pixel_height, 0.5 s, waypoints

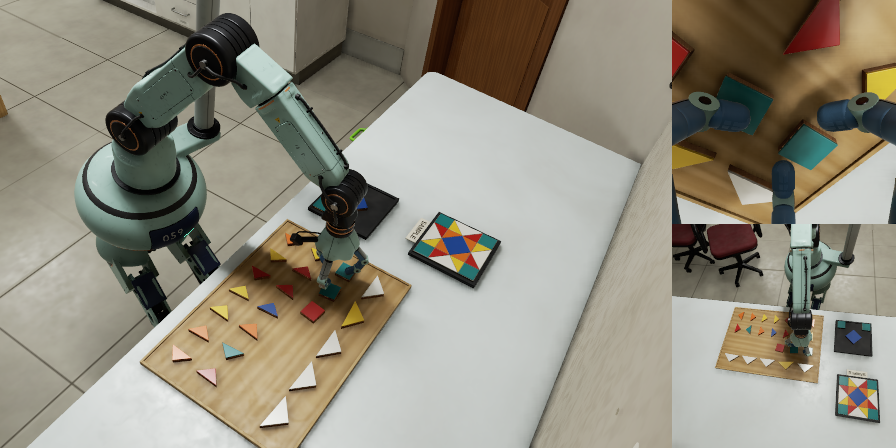R 74 999 812, -1 100 1, 43 0 90, 51, tips 0 -34 134, 29 16 134, -29 16 134. Base. Camera 1036, 6 72 69, 100 -8 0

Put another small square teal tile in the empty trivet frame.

R331285028499498500501t500500500i500500500m500500500 B500500500
